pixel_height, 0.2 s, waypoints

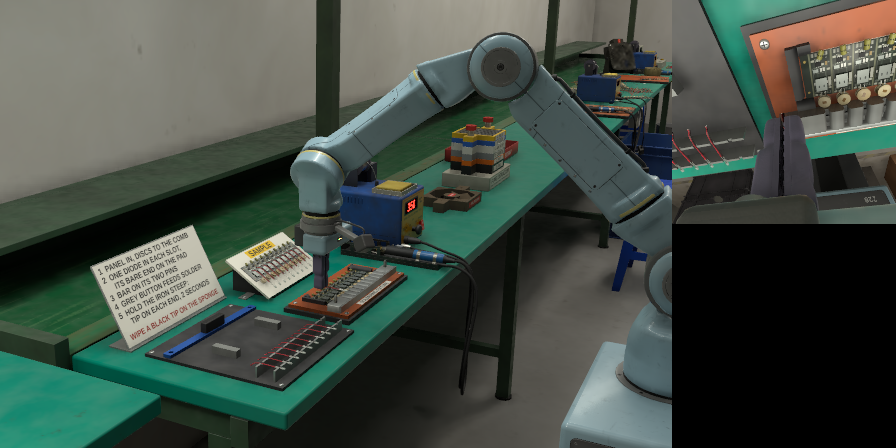R -20 488 1336, 0 100 1, 46 -1 89, 1. Base. Camera 546, 0 28 96, 100 -1 0

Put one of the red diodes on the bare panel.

R324277051500500500499 B500500500
